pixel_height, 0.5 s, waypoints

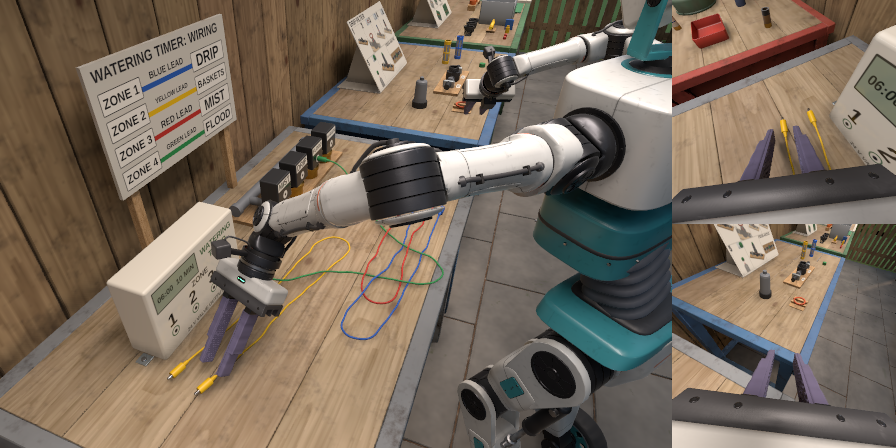R 412 546 1319, 3 68 73, 100 0 -4, 35. L -206 650 492, -40 78 -48, -76 0 65, 34. Base. Camera 691, 0 59 81, 100 1 0

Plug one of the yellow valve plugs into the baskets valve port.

R473108145 L206378018500492500500
